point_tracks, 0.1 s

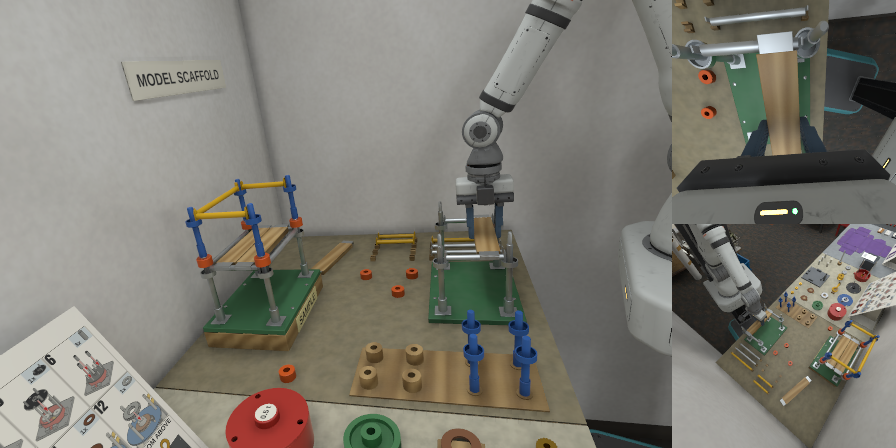R 324 17 874, 15 93 35, 96 -5 -28, 43. Base. Camera 1317, -14 -93 -35
0: (482.6, 177.7, 0.832)
1: (468.3, 231.4, 0.883)
2: (499.1, 230.3, 0.865)
base: (0.000, 0.000, 0.000)

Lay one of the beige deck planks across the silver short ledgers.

0: (482.8, 177.6, 0.832)
1: (465.0, 231.5, 0.885)
2: (503.1, 230.1, 0.863)
